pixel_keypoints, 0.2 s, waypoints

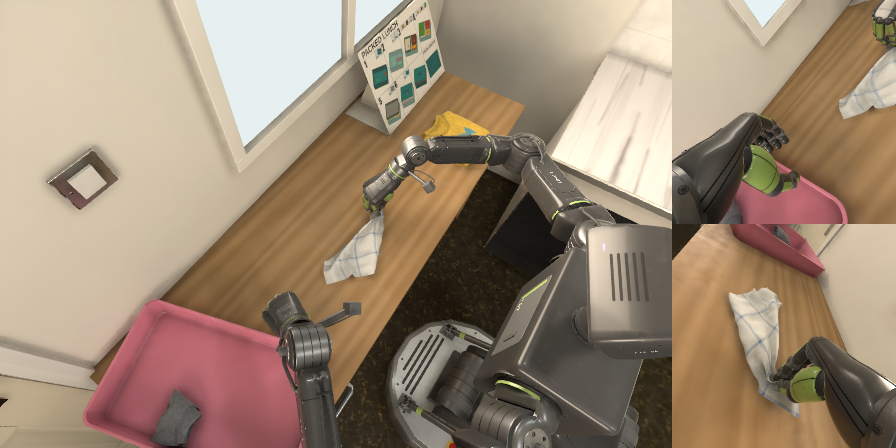R 124 -42 1110, -1 50 87, -88 41 -24, 0, tips 14 40 125, 22 49 125, 6 50 127, -13 47 122, -28 49 109. L -87 208 801, 2 49 87, 55 73 -41, 44, tips 15 -17 124, 21 -76 125, 4 -76 125, -12 -77 122, -27 -79 109. Base. Camera 980, -1 -49 -87

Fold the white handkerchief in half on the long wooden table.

R544443501543475501536481499t505538480i496479490m499487492l500500500 L483571580493612574478586565t500500500i499499500m500500500r500501500l500500500 B500500500
